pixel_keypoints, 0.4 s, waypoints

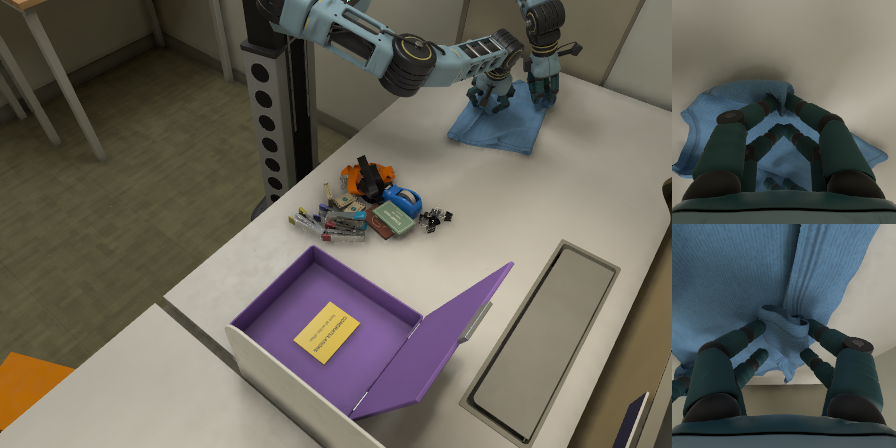R 414 -335 1300, 14 29 95, -89 -37 25, 37, tips 18 -26 131, 19 27 131, -19 27 131, -19 -27 131. L 551 -342 1279, 28 64 72, 6 73 -68, 0, tips 19 6 132, 19 -11 133, -19 -5 132, -19 5 132. Base. Camera 1563, 0 -64 -77

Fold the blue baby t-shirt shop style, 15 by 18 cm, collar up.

R658276500657319501643311498t500508500i500492500m500492500r500508500 L705248500704310502702306498t499481490i500528485m500523486r500477486 B500500500
